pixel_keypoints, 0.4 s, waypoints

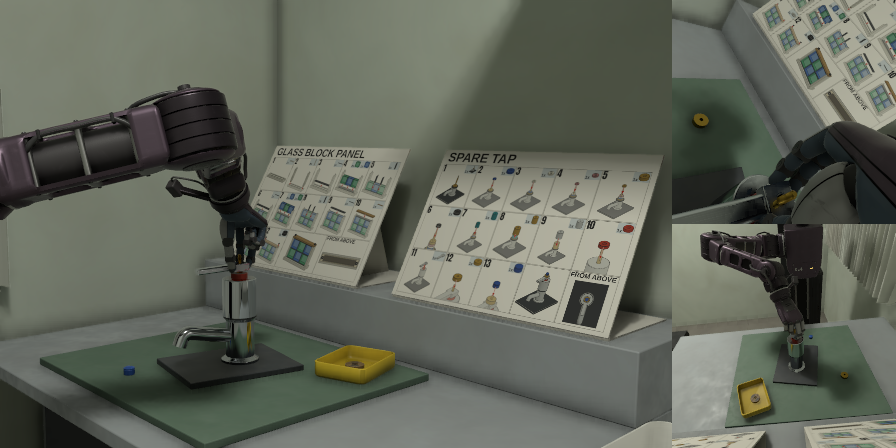R -163 66 1298, -1 99 11, 33 -11 94, 22, tips 14 21 104, 19 55 105, 3 56 105, -9 36 47, -18 35 43. Camera 1202, 1 -99 -11

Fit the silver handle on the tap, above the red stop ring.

R401460501398569506405565495t502533486i498483494m501483493r500500500l501499500
